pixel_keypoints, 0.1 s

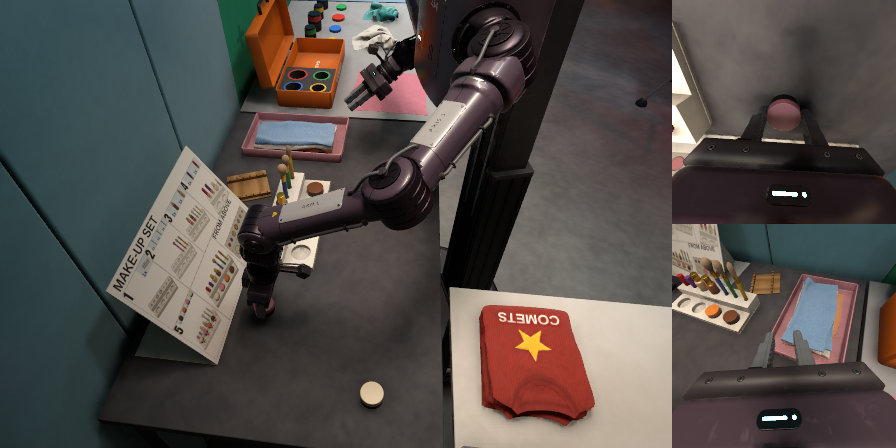R 44 -359 1392, -76 58 27, -30 -70 65, 26. L -169 186 1100, -10 65 75, -13 74 -66, 47. Base. Camera 963, -3 -67 -74

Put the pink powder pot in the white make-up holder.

R545278500516325500511313500 L426569493424629496430597492 B500500500
